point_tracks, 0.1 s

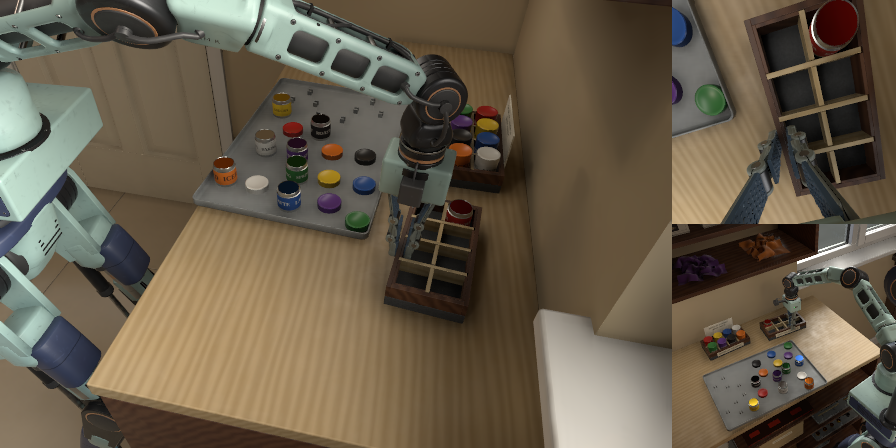R 107 34 820, -5 71 70, 95 24 -18, 11. Base. Camera 637, 3 -73 -69
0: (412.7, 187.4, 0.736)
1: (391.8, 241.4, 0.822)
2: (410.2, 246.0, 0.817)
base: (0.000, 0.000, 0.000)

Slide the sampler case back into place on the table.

0: (423.5, 194.6, 0.724)
1: (406.8, 251.0, 0.808)
2: (419.4, 253.4, 0.805)
